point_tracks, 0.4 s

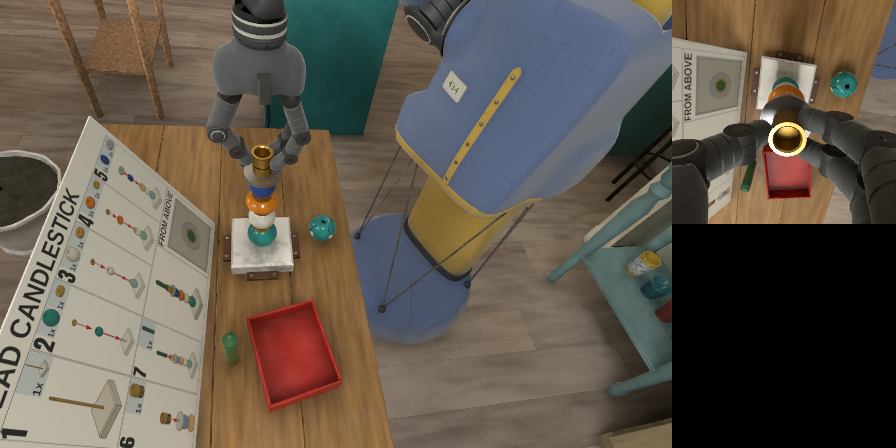R -113 -106 573, -15 60 78, 96 -10 26, 21, tips 0 -22 176, 15 21 177, -15 22 177. Camera 663, 16 -60 -79
0: (259.2, 80.5, 0.479)
1: (245.3, 153.0, 0.568)
2: (273.2, 151.5, 0.578)
3: (0.000, -0.022, 0.176)
4: (0.015, 0.021, 0.177)
5: (-0.015, 0.022, 0.177)

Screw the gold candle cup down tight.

0: (260.0, 81.3, 0.480)
1: (253.4, 148.4, 0.578)
2: (267.1, 156.6, 0.572)
3: (0.000, -0.009, 0.171)
4: (0.015, 0.013, 0.175)
5: (-0.015, 0.013, 0.175)
